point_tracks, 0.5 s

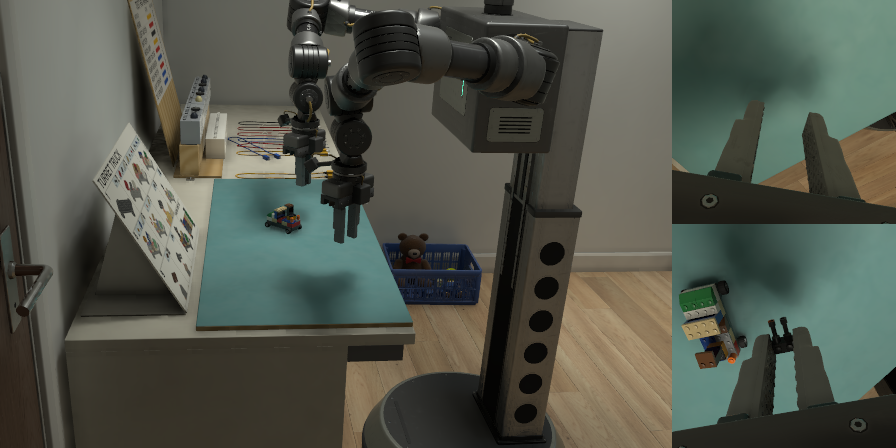R -79 -108 1784, -4 93 36, 59 -27 76, 15. L 20 21 1474, -4 93 37, 65 -25 71, 30. Base. Camera 668, 4 -93 -36
0: (303.9, 131.1, 1.741)
1: (298.2, 180.5, 1.771)
2: (307.0, 177.3, 1.797)
10: (347.6, 176.7, 1.430)
11: (352.6, 230.0, 1.492)
12: (336.7, 236.4, 1.456)
base: (0.000, 0.000, 0.000)

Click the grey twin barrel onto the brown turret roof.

0: (292.0, 138.8, 1.678)
1: (287.8, 189.0, 1.714)
2: (293.7, 187.2, 1.729)
10: (347.5, 176.6, 1.430)
11: (352.6, 229.8, 1.492)
12: (336.7, 236.3, 1.456)
